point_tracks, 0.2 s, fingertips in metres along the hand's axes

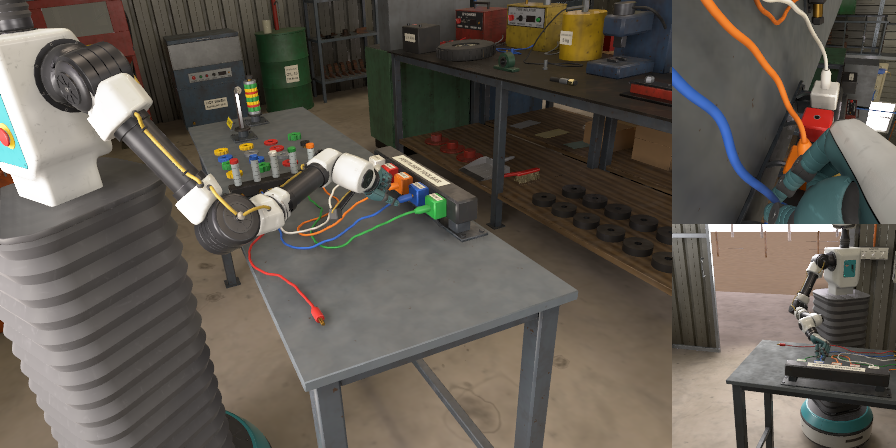R 145 -59 1310, 77 40 50, -35 -39 85, 0, tips 15 38 125, 17 53 126, 6 44 66, -9 40 59, -21 39 53. Base. Camera 1474, -9 -89 -44
0: (356.8, 178.5, 1.251)
1: (394.0, 201.1, 1.302)
2: (390.5, 198.3, 1.319)
3 thumb: (0.015, 0.038, 0.125)
4 index: (0.017, 0.053, 0.126)
5 middle: (0.006, 0.044, 0.066)
6 ring: (-0.009, 0.040, 0.059)
7 little: (-0.021, 0.039, 0.053)
base: (0.000, 0.000, 0.000)

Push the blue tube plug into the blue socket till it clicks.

0: (358.0, 178.2, 1.250)
1: (395.1, 200.8, 1.301)
2: (391.6, 198.0, 1.318)
3 thumb: (0.018, 0.069, 0.111)
4 index: (0.022, 0.022, 0.110)
5 middle: (0.006, 0.044, 0.063)
6 ring: (-0.009, 0.041, 0.057)
7 little: (-0.021, 0.040, 0.052)
